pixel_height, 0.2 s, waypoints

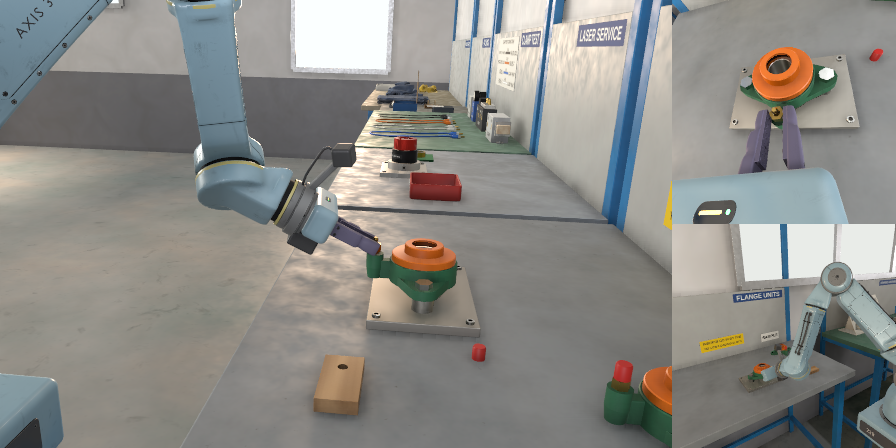R 47 240 721, 89 45 2, 2 1 -100, 15. Camera 313, 1 28 96, 100 -2 0

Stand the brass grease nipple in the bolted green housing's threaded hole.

R367243074500500500494
